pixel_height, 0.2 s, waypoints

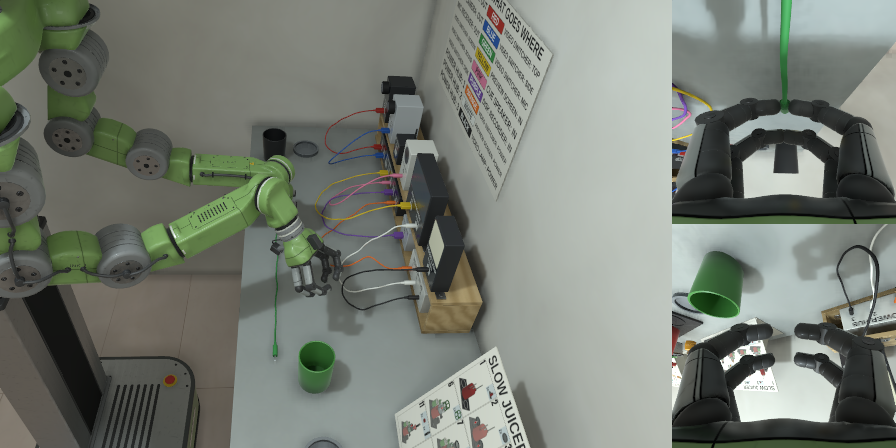R 62 894 760, 57 77 -30, 47 0 89, 20, tips 19 -18 130, 18 18 130, -18 18 131, -18 -18 130. L -88 1031 1193, -3 85 53, -100 0 -6, 6, tips 19 11 131, 18 -11 131, -18 -5 130, -18 5 129. Base. Camera 1070, 6 68 73, 100 -9 0

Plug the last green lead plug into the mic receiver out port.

R319292164503518504500t500500500i500500500m500500500r500500500 L276202040500500500494t500492495i500513492m500511493r500490494 B500500500
